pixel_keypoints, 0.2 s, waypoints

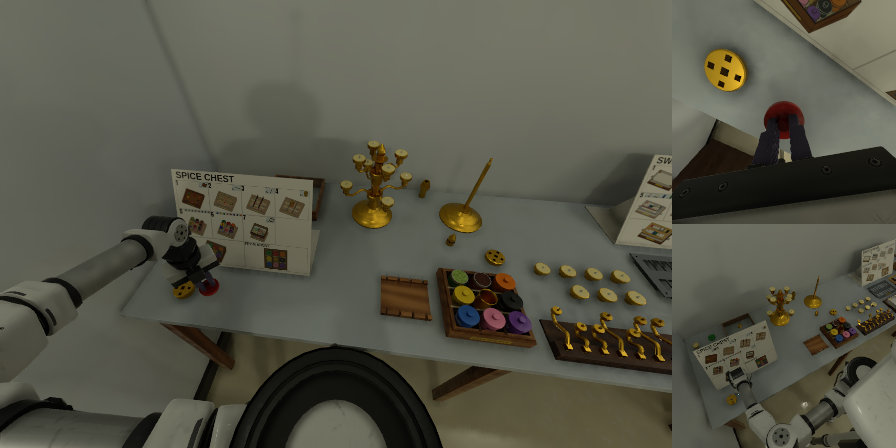R -357 166 687, 0 67 74, 79 -45 41, 14. Base. Head 0 48. Camera 696, 0 -67 -74

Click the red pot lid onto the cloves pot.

R357534444373578455380572447 B500500500 E501501
